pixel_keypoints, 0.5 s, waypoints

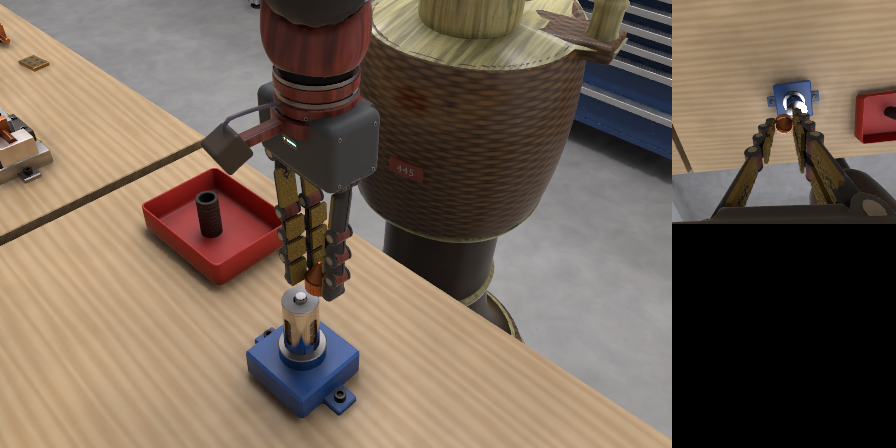R -15 41 587, -1 76 65, -65 -49 58, 26. Camera 591, 1 -75 -66

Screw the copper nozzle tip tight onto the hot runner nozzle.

R459419540478583544450558528
